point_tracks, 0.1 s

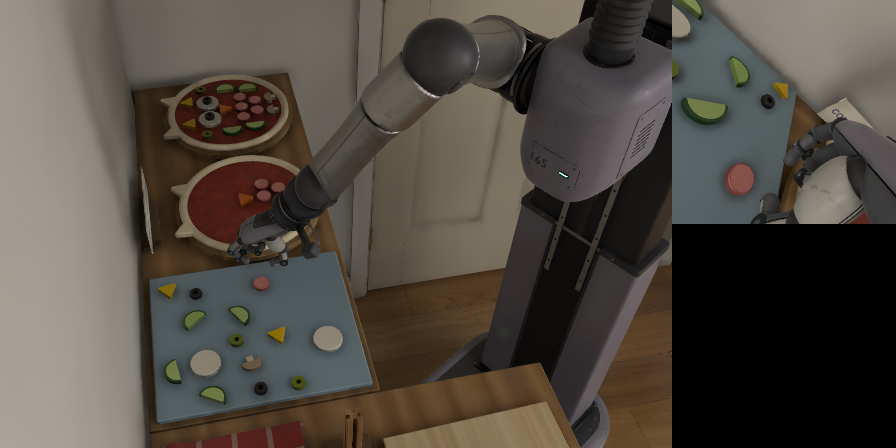R -125 66 1239, -1 69 72, -100 -8 6, 19, tips 14 17 90, 14 61 91, 5 36 62, -8 34 55. Base. Camera 987, 1 -69 -72
0: (254.0, 212.2, 1.153)
1: (270.9, 264.2, 1.238)
2: (247.6, 262.4, 1.241)
3: (0.014, 0.017, 0.090)
4: (0.014, 0.061, 0.091)
5: (0.005, 0.036, 0.062)
6: (-0.008, 0.034, 0.055)
base: (0.000, 0.000, 0.000)

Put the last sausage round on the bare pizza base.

0: (254.7, 221.4, 1.150)
1: (270.9, 273.7, 1.235)
2: (247.4, 271.2, 1.237)
4: (0.013, 0.061, 0.092)
5: (0.005, 0.036, 0.063)
